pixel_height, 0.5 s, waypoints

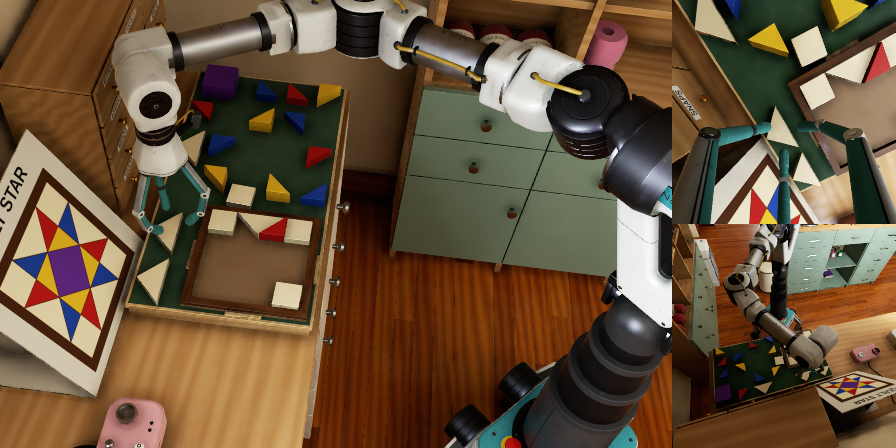R -212 1084 845, 1 100 -1, 42 -1 -91, 45, tips 0 -29 199, 25 15 199, -24 14 199. Base. Camera 1165, 5 79 61, 100 -6 0

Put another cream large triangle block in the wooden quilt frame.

R165228048501502501499t500501500i500500500m500500500 B500500500
